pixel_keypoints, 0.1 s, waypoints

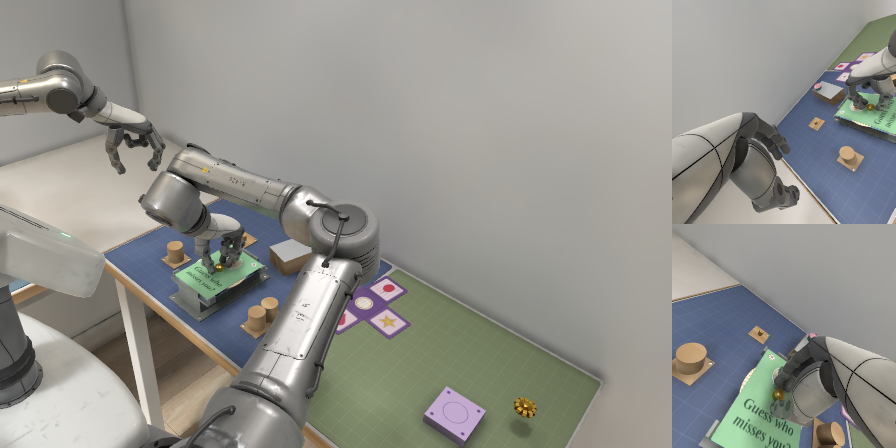R -239 80 1129, -8 82 57, 65 -39 65, 20, tips 15 30 135, 26 67 136, 7 67 135, -11 46 61. L -425 -124 1172, -7 82 57, -87 23 -44, 47, tips 13 -19 134, 26 -82 135, 7 -82 135, -11 -44 71. Base. Camera 1614, 7 -82 -57

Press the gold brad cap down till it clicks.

R380484499377562501390551497t500503500i500500500m500500500r500499505 L294334500283416499318408501t500500500i499500500m500499500r500500500 B501500500
